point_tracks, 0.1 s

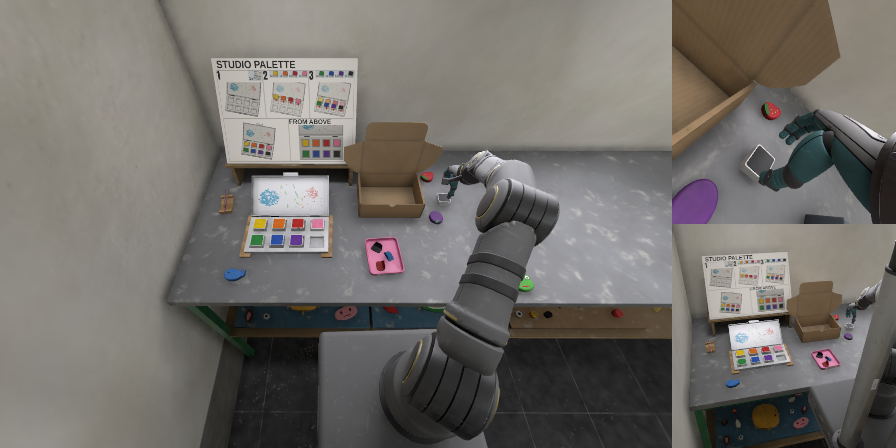R 363 -116 905, 0 59 81, 7 -80 59, 51, tips 13 7 104, 18 71 105, 3 72 105. Base. Head -1 54. Camera 732, 0 -59 -81
0: (460.2, 158.6, 0.808)
1: (448.7, 195.6, 0.884)
2: (444.9, 179.5, 0.926)
3: (0.013, 0.007, 0.104)
4: (0.018, 0.071, 0.105)
5: (0.003, 0.072, 0.105)
base: (0.000, 0.000, 0.000)
head: (-0.025, 0.942)

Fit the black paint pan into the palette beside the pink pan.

0: (458.3, 163.6, 0.824)
1: (447.0, 199.4, 0.900)
2: (443.5, 183.7, 0.941)
3: (0.013, 0.008, 0.104)
5: (0.003, 0.071, 0.105)
